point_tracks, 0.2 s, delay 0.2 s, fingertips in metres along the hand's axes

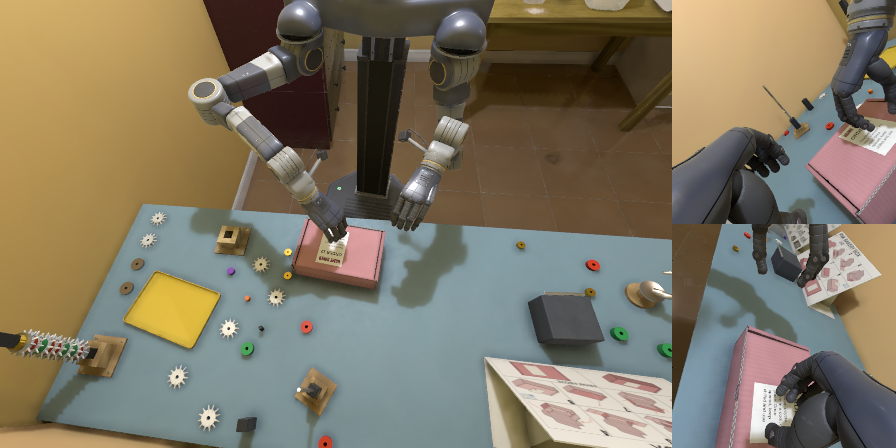R -10 9 869, 5 49 87, 80 51 -33, 32, tips 15 24 125, 21 70 126, 4 71 126, -12 70 122, -27 73 109. L 174 -19 798, -17 75 64, 52 -48 71, 52, tips 15 -13 124, 21 -80 125, 4 -80 125, -13 -81 121, -28 -83 109. Base. Camera 1641, -6 -49 -87
0: (328.5, 203.1, 0.765)
1: (324.3, 221.6, 0.878)
2: (338.7, 230.7, 0.861)
3 thumb: (0.015, 0.024, 0.125)
4 index: (0.021, 0.070, 0.126)
5 middle: (0.004, 0.071, 0.126)
6 ring: (-0.012, 0.070, 0.122)
7 little: (-0.027, 0.073, 0.109)
10: (416.5, 177.3, 0.722)
11: (405.7, 209.6, 0.824)
12: (395.8, 222.3, 0.773)
13 thumb: (0.015, -0.013, 0.124)
14 index: (0.021, -0.080, 0.125)
15 middle: (0.004, -0.080, 0.125)
16 ring: (-0.013, -0.081, 0.121)
17 little: (-0.028, -0.083, 0.109)
base: (0.000, 0.000, 0.000)

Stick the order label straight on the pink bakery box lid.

0: (290.5, 184.8, 0.729)
1: (292.8, 206.2, 0.845)
2: (308.8, 220.3, 0.814)
3 thumb: (0.015, 0.014, 0.125)
4 index: (0.021, 0.080, 0.125)
5 middle: (0.004, 0.080, 0.125)
6 ring: (-0.012, 0.081, 0.122)
7 little: (-0.027, 0.083, 0.109)
10: (416.5, 177.3, 0.722)
11: (405.8, 209.6, 0.824)
12: (395.7, 222.4, 0.773)
14 index: (0.021, -0.081, 0.125)
